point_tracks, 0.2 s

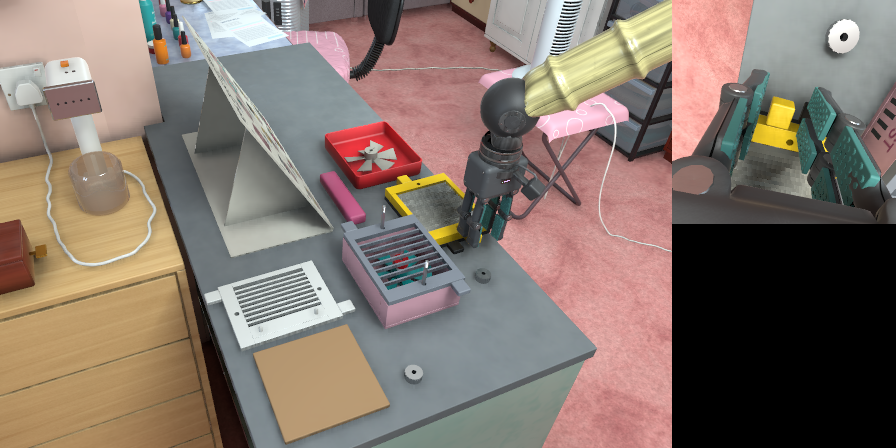R 250 6 1002, -3 76 65, -91 25 -33, 37. Base. Camera 705, 2 -76 -65
0: (494.3, 169.2, 0.925)
1: (493.8, 222.4, 1.012)
2: (466.3, 230.6, 0.993)
base: (0.000, 0.000, 0.000)

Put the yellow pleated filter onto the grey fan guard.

0: (492.8, 176.7, 0.933)
1: (492.3, 228.5, 1.020)
2: (465.0, 236.9, 1.001)
